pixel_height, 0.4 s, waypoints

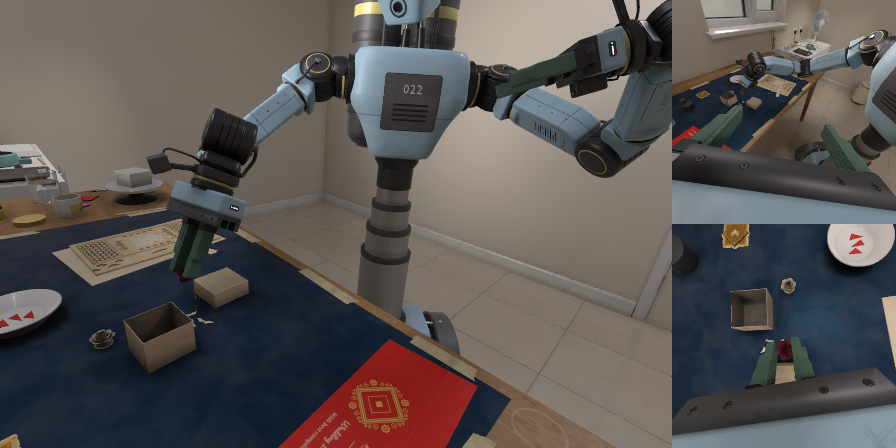R -212 256 451, -25 88 -40, -85 -1 52, 21. L 264 -28 554, -90 37 23, 29 10 95, 110. Camera 332, 2 36 93, 100 -6 0

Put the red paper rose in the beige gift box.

R156295078501517499498 L510084360500500500500
